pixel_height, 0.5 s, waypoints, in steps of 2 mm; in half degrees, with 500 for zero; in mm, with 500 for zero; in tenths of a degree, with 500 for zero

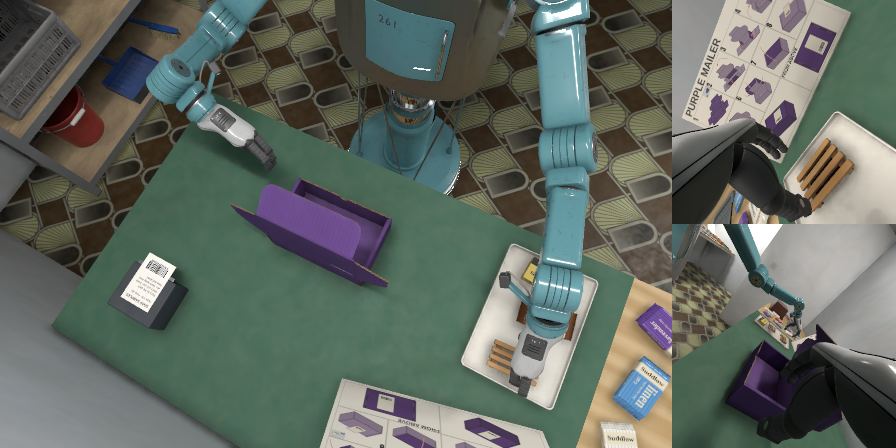R -235 816 423, 21 97 -16, 76 -26 -59, 63, tips 16 8 125, 21 86 125, 4 86 125. L 300 910 0, 29 95 -13, 42 0 91, 69, tips 15 -5 125, 21 -88 126, 4 -89 125. Base. Camera 1847, -8 95 31, 100 8 0

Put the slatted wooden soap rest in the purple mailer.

R257154515t500500500i500500500m500499501 L516360437500500500501t500500500i500500500m500500501 B500500500
